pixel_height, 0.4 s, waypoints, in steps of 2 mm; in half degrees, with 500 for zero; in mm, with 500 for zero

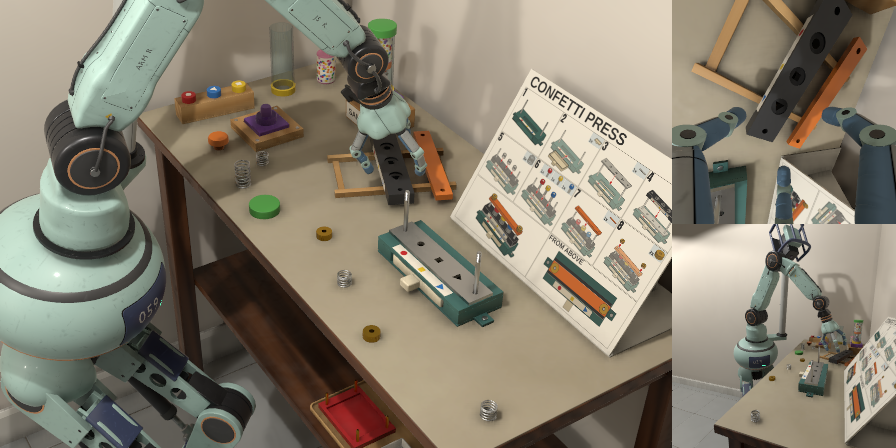R 112 1025 1602, 28 93 22, 94 -32 15, 95, tips 0 -56 147, 48 28 146, -48 28 146. Camera 1895, 0 59 81, 100 0 0

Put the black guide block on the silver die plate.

R397142425475507534501i500500500m500500500
